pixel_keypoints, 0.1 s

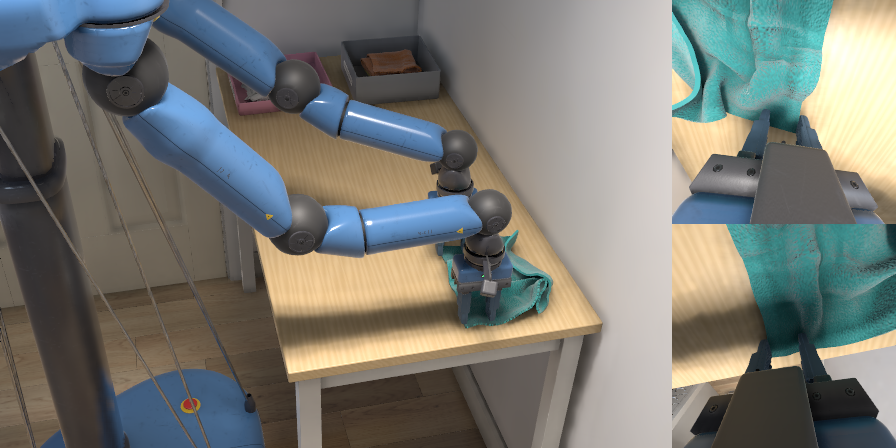R 254 160 1578, 1 81 59, 99 -10 12, 41. L 230 44 1736, 4 80 60, -100 8 -5, 40. Base. Camera 1093, 0 -80 -60

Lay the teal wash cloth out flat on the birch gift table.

R644559504622639504655634503 L616464503599539503629534503 B500500500
